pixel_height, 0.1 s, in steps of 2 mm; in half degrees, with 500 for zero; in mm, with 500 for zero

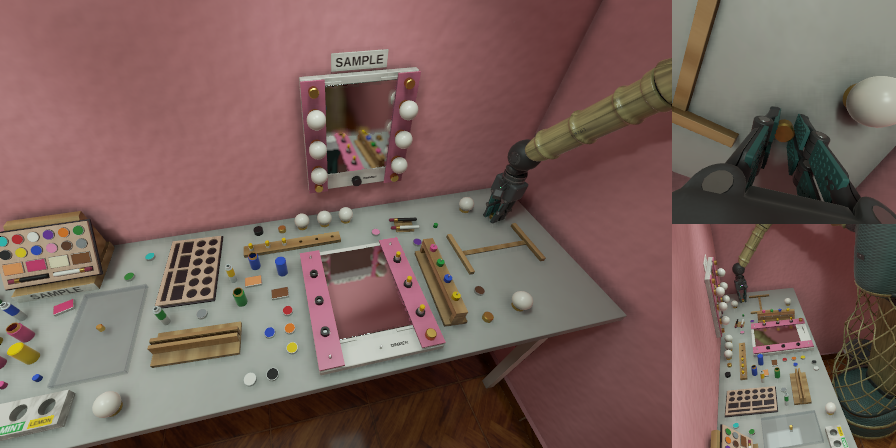R 533 721 749, 0 100 0, -39 0 92, 21. Camera 1541, 0 72 70, 100 0 0

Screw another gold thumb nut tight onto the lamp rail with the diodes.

R497206425500500500479
